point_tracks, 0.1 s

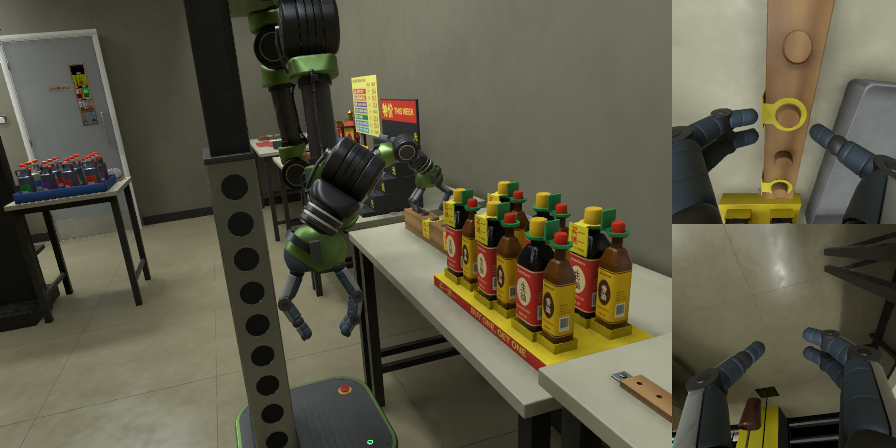R -15 152 688, 13 99 8, 99 -14 7, 42, tips 0 -30 145, 12 29 147, -12 29 146. L 316 -40 1530, 15 94 30, 96 -21 20, 51, tips 0 35 132, 12 -34 133, -12 -33 132. Base. Camera 536, -10 -95 -29
0: (313.6, 245.6, 0.679)
1: (303.9, 328.7, 0.686)
2: (345.1, 322.3, 0.690)
3: (0.000, -0.030, 0.145)
4: (0.012, 0.029, 0.147)
5: (-0.012, 0.029, 0.146)
10: (427.9, 175.3, 1.494)
11: (441.0, 208.6, 1.537)
12: (421.2, 213.1, 1.523)
13: (0.000, 0.035, 0.132)
14: (0.012, -0.034, 0.133)
15: (-0.012, -0.033, 0.132)
base: (0.000, 0.000, 0.000)

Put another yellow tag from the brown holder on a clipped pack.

0: (313.6, 245.6, 0.679)
1: (303.8, 328.7, 0.686)
2: (345.2, 322.3, 0.690)
3: (0.000, -0.029, 0.145)
10: (428.1, 182.7, 1.502)
11: (441.3, 215.7, 1.544)
12: (421.5, 220.2, 1.530)
